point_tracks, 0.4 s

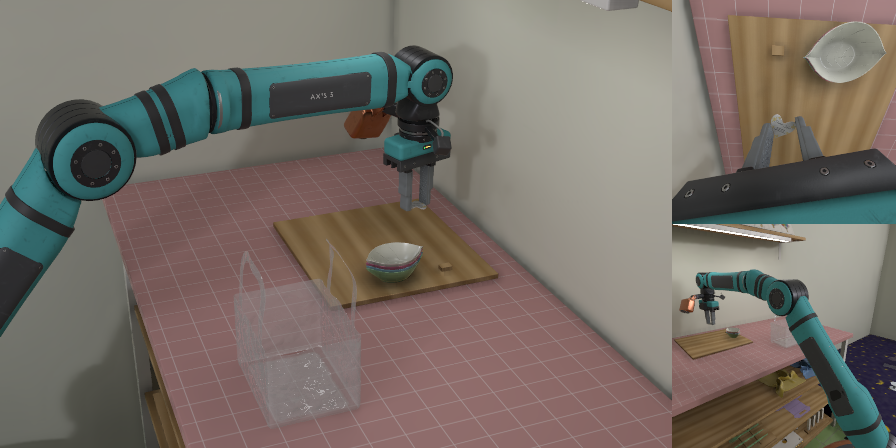R 138 -42 1624, 0 89 45, -81 27 -52, 32. Camera 790, 0 -89 -45
0: (416.9, 134.1, 1.570)
1: (425.7, 195.1, 1.638)
2: (402.9, 202.7, 1.611)

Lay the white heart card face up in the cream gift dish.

0: (399.9, 158.6, 1.486)
1: (411.0, 222.8, 1.551)
2: (384.4, 229.2, 1.530)
